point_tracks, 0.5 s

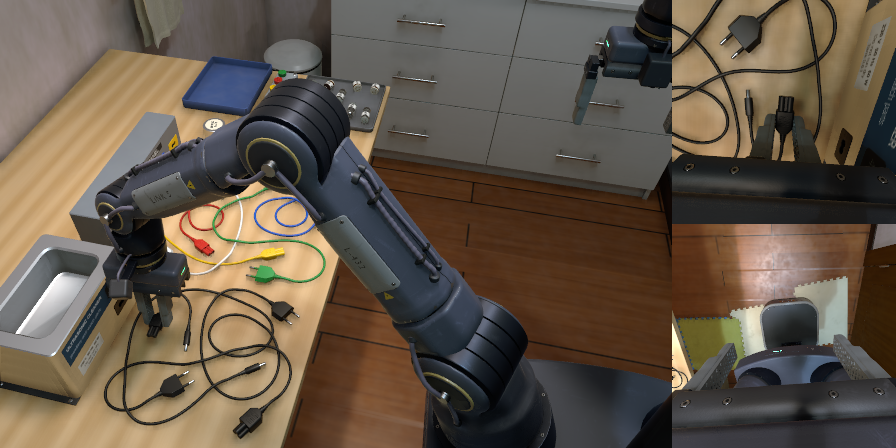R 393 -144 811, 0 69 72, 99 12 -11, 110. L -280 145 935, -2 78 62, -99 -11 10, 19. Camera 1712, 0 -69 -73
0: (658.7, 36.4, 0.724)
1: (574.6, 112.5, 0.818)
2: (673.9, 122.0, 0.804)
10: (143.3, 258.4, 0.860)
11: (145.0, 313.8, 0.937)
12: (168.7, 316.9, 0.933)

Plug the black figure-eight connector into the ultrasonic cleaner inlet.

0: (658.7, 36.5, 0.724)
1: (574.5, 112.5, 0.818)
2: (673.8, 122.0, 0.804)
10: (145.3, 258.6, 0.860)
11: (150.3, 312.2, 0.939)
12: (160.6, 316.9, 0.933)
